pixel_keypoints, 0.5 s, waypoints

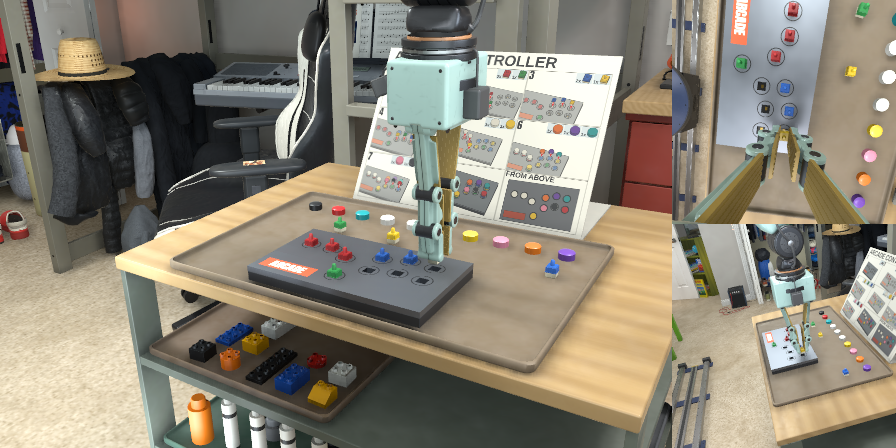R 132 21 889, 4 93 36, 56 -31 77, 13. Camera 418, -4 -93 -36

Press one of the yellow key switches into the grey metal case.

R599413506594546513601537501
